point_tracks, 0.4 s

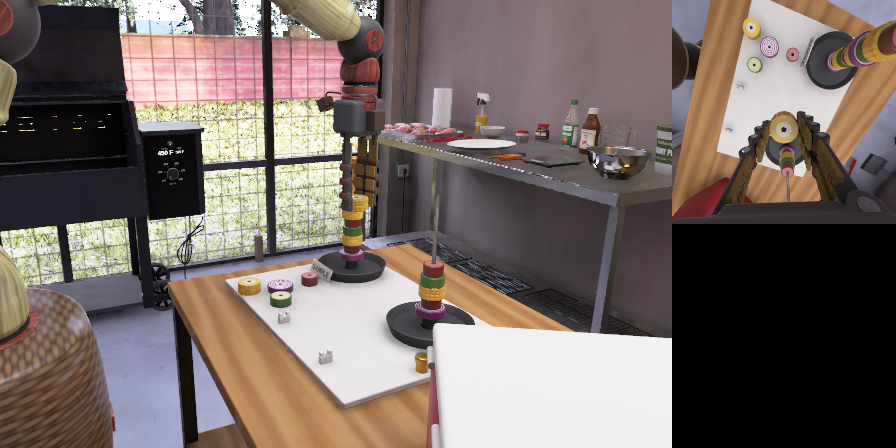R 38 -50 1051, -2 96 29, 62 -22 76, 42. Camera 487, 1 -96 -29
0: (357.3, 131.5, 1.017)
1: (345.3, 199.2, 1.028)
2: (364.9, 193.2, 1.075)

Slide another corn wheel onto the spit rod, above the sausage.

0: (394.3, 104.8, 0.947)
1: (382.2, 177.5, 0.960)
2: (399.6, 172.7, 1.002)
